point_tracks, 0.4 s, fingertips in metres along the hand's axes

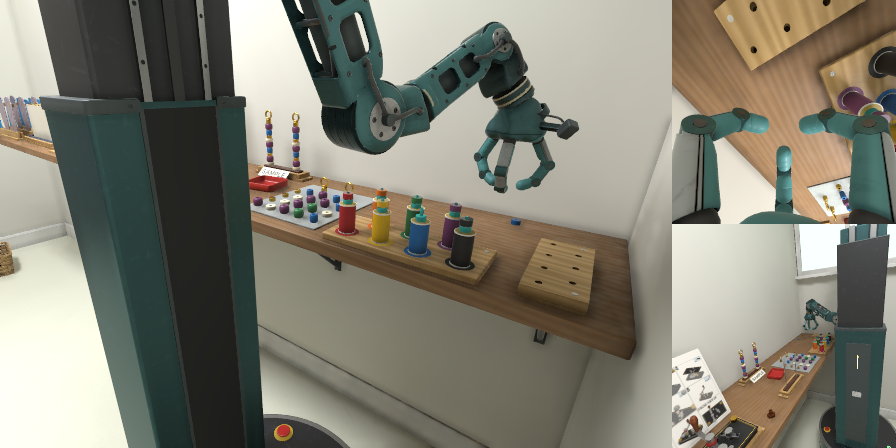R 309 -63 673, -1 92 38, -100 -3 6, 38, tips 0 -28 137, 24 14 136, -23 13 137. Base. Camera 278, 3 -93 -36
0: (516.1, 121.2, 0.627)
1: (519.6, 189.0, 0.671)
2: (487.1, 188.2, 0.675)
3 thumb: (0.000, -0.028, 0.137)
4 index: (0.024, 0.014, 0.136)
5 middle: (-0.023, 0.013, 0.137)
base: (0.000, 0.000, 0.000)

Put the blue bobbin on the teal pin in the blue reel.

0: (529.3, 129.4, 0.700)
1: (531.7, 189.4, 0.747)
2: (503.1, 189.4, 0.748)
3 thumb: (0.000, -0.028, 0.136)
